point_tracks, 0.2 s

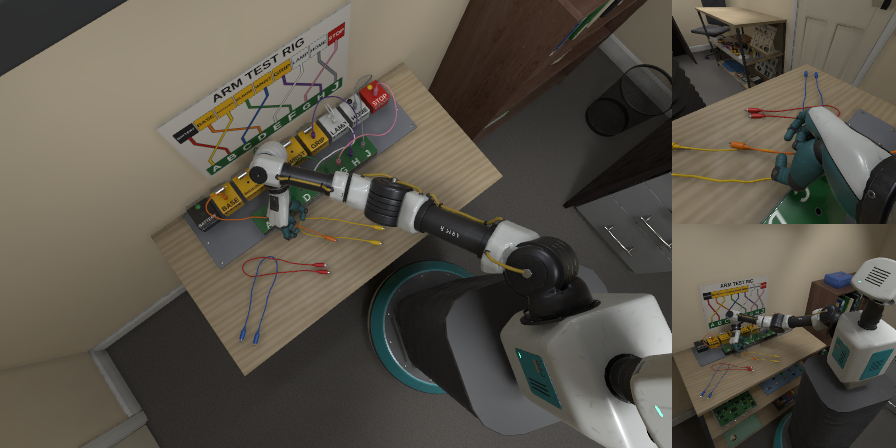R -98 5 1066, 48 37 79, -39 90 -18, 11, tips 17 28 106, 17 65 107, 7 43 74, -10 40 66, -21 39 59. Base. Camera 1096, 1 -19 -98
0: (274.6, 207.9, 0.971)
1: (302.6, 219.9, 1.069)
2: (298.2, 229.7, 1.063)
3: (0.017, 0.028, 0.106)
4: (0.017, 0.065, 0.107)
5: (0.007, 0.043, 0.074)
6: (-0.010, 0.040, 0.066)
7: (-0.021, 0.039, 0.059)
base: (0.000, 0.000, 0.000)

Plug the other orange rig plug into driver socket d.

0: (274.8, 207.4, 0.964)
1: (303.0, 219.5, 1.062)
2: (298.5, 229.4, 1.056)
3: (0.017, 0.028, 0.107)
4: (0.017, 0.066, 0.108)
5: (0.007, 0.043, 0.075)
